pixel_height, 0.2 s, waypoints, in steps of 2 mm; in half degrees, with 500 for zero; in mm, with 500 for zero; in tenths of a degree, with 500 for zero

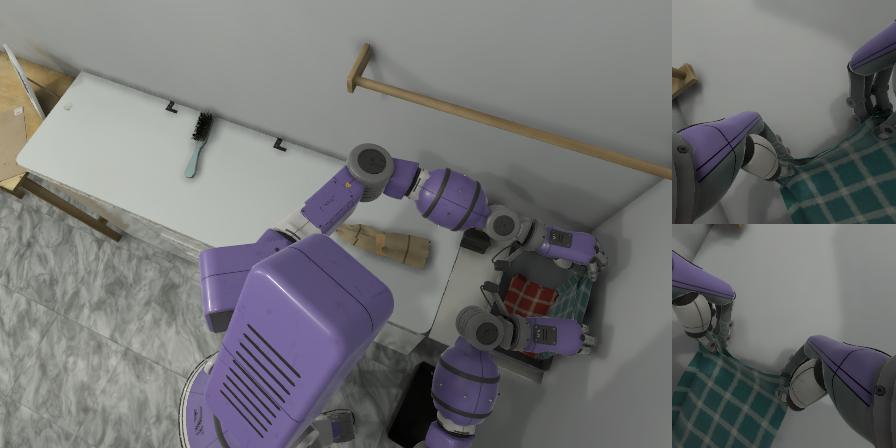R 400 918 105, 63 78 1, 77 -61 -18, 0, tips 15 41 122, 21 56 125, 4 56 124, -12 53 121. L 454 911 226, 62 72 -31, -71 68 18, 0, tips 15 -38 126, 23 -51 126, 5 -51 126, -13 -47 121. Base. Camera 1965, -8 93 36, 100 8 0

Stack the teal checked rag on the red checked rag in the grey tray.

R563331515500500500499t501507498i500492497m500498499r500501500 L579272518500500500501t501480493i497512495m499505498r500499500 B500500500
